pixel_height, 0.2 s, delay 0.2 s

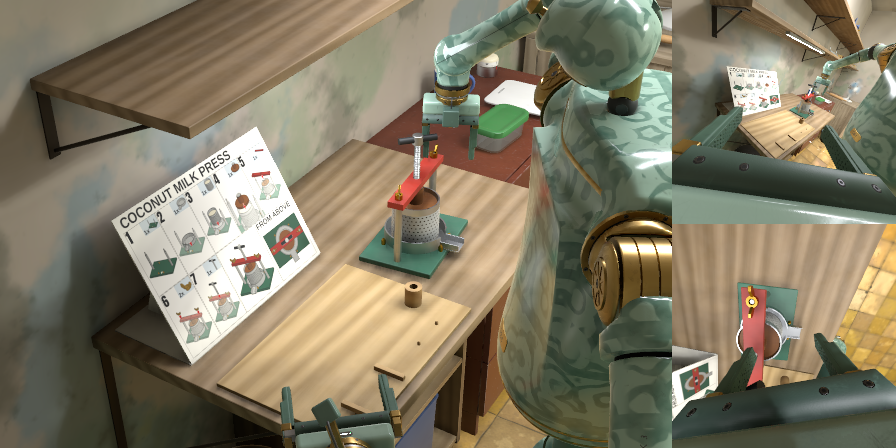R 214 962 1760, -1 100 -1, 99 1 -12, 81. L -15 833 906, -11 7 99, 99 -5 12, 110. Base. Camera 1175, -1 54 84, 100 2 0

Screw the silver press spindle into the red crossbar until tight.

R443163213500486500499 L335392343500500500500 B500500500
